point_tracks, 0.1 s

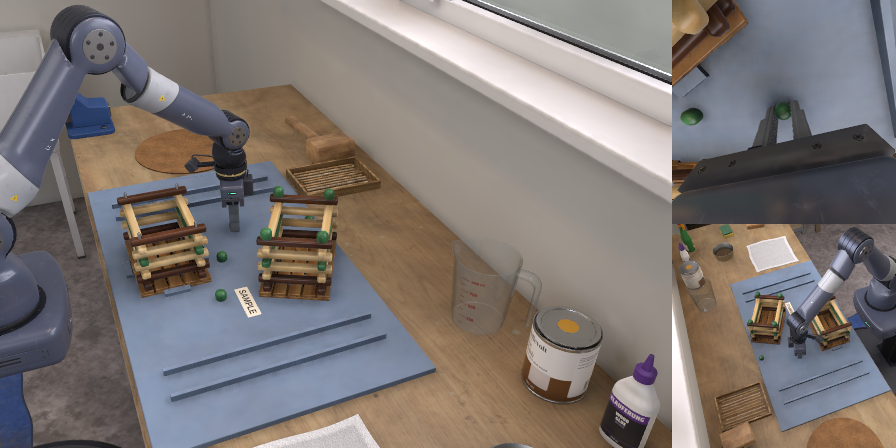R -225 -2 1446, -2 85 53, -16 -53 83, 21. Base. Camera 794, 2 -85 -53
0: (230.2, 174.1, 1.382)
1: (234.0, 226.8, 1.429)
2: (233.5, 217.1, 1.463)
base: (0.000, 0.000, 0.000)

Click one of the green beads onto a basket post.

0: (230.0, 171.6, 1.378)
1: (233.8, 222.0, 1.434)
2: (233.5, 217.3, 1.451)
